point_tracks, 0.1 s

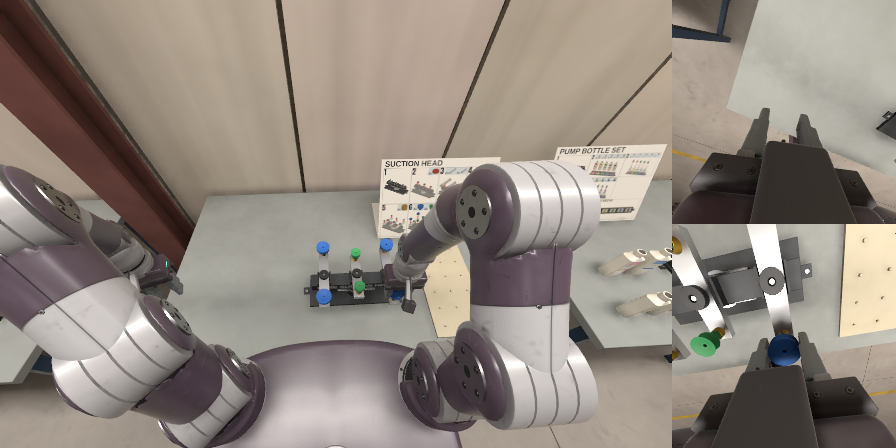R 167 190 675, 0 63 78, 100 -4 3, 41. L -430 172 627, 0 63 78, 94 -27 21, 40. Base. Camera 786, 0 -63 -78
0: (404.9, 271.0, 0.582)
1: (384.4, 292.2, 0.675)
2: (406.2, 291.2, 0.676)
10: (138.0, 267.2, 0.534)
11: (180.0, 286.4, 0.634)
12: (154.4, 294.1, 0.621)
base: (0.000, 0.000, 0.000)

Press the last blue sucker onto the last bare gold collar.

0: (404.3, 272.1, 0.585)
1: (385.4, 292.9, 0.678)
2: (404.2, 292.1, 0.679)
10: (138.0, 267.1, 0.534)
11: (180.0, 286.4, 0.634)
12: (154.5, 294.0, 0.621)
